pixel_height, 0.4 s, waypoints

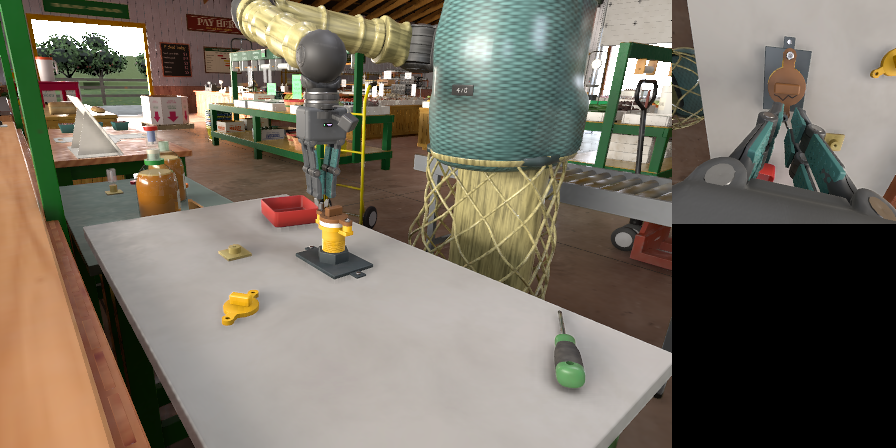R -25 190 784, 0 100 -1, -90 0 -44, 14. Camera 331, 0 32 95, 100 -2 0

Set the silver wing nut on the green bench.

R320186141501596499500
